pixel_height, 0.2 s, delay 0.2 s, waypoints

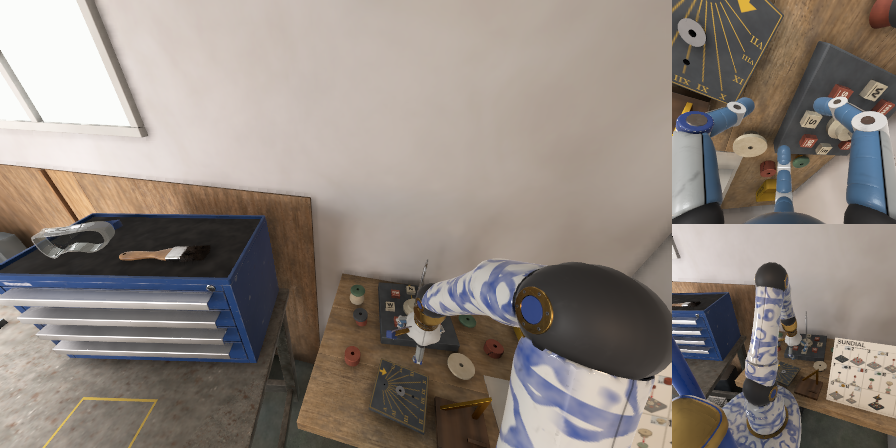R 239 666 409, 9 97 22, 28 -23 93, 76, tips 0 -46 147, 40 23 146, -40 23 146. Base. Camera 771, 0 53 85, 100 0 0

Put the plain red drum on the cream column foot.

R380346089499446501501t500499500i500500500m500500500 B500500500
